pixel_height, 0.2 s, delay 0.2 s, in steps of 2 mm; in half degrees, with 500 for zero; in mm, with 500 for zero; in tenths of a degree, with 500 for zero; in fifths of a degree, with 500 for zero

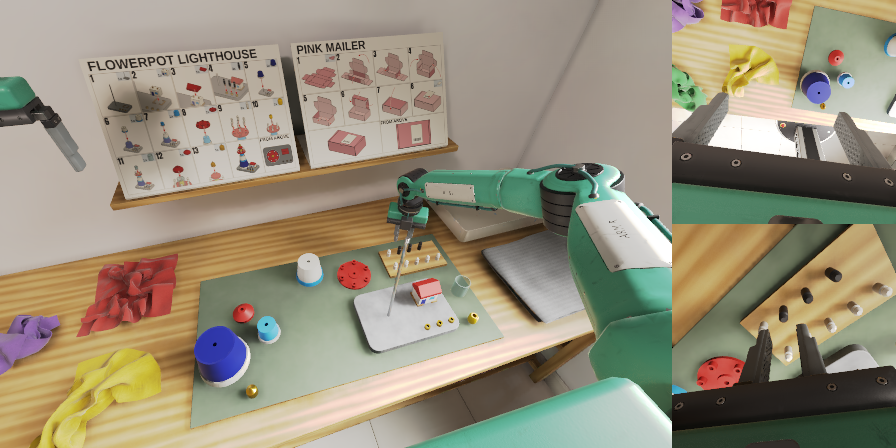R 209 678 640, 0 100 0, 97 0 -26, 26. L -463 251 384, 0 100 0, 97 0 26, 110. Base. Head -15 44. Camera 1557, 0 69 72, 100 0 0

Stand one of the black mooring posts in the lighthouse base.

R400240431501501500500 L031167653 B500500500
